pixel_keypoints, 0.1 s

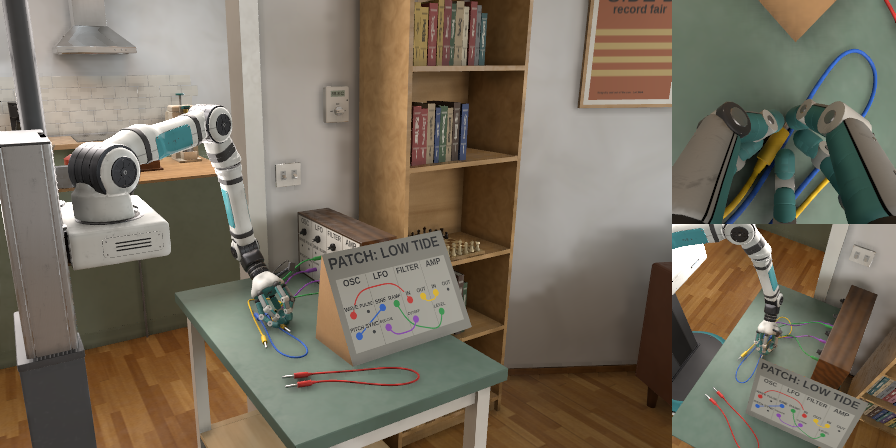R -151 275 1642, 51 80 -31, -83 35 -44, 22, tips 0 -14 146, 16 -5 147, 10 13 146, -15 22 147, -25 -9 147. Base. Camera 735, -1 -96 -27

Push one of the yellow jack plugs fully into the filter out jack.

R430588501457632504443643501t500500500i501500501m500500500r500500500l501500500 B500500500
